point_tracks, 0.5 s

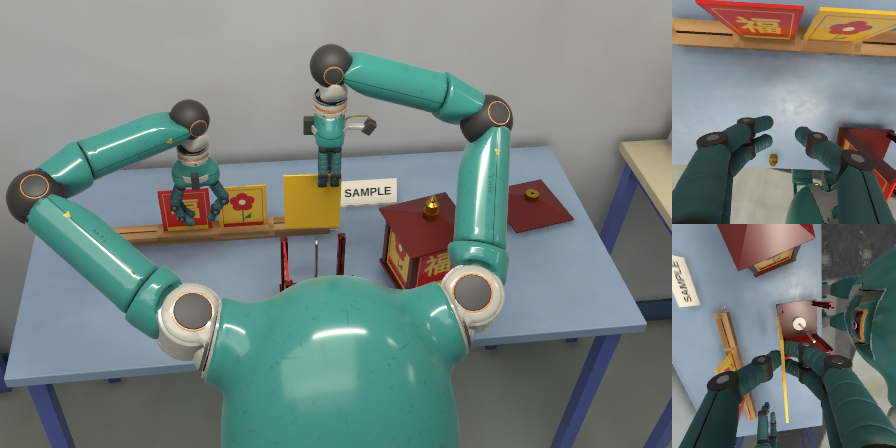R -16 -85 1450, -3 77 64, 7 64 -76, 0, tips 0 -9 144, 12 5 146, -12 5 146. L -273 -18 1561, -3 73 68, 99 -6 12, 24, tips 0 21 145, 12 -20 147, -12 -20 146. Base. Camera 1241, 3 -73 -68
0: (328.4, 122.9, 1.373)
1: (326.3, 174.2, 1.458)
2: (327.0, 180.6, 1.442)
3: (0.000, -0.009, 0.144)
4: (0.012, 0.005, 0.146)
5: (-0.012, 0.005, 0.146)
10: (194.2, 167.7, 1.479)
11: (210.5, 213.3, 1.564)
12: (188.6, 214.7, 1.559)
13: (0.000, 0.021, 0.145)
14: (0.012, -0.020, 0.147)
15: (-0.012, -0.020, 0.146)
base: (0.000, 0.000, 0.000)

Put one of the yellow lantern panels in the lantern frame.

0: (329.4, 128.3, 1.376)
1: (327.1, 179.1, 1.461)
2: (328.5, 185.7, 1.445)
3: (0.000, 0.014, 0.131)
4: (0.012, -0.014, 0.136)
5: (-0.012, -0.014, 0.136)
10: (194.2, 167.7, 1.480)
11: (210.5, 213.3, 1.564)
12: (188.7, 214.7, 1.559)
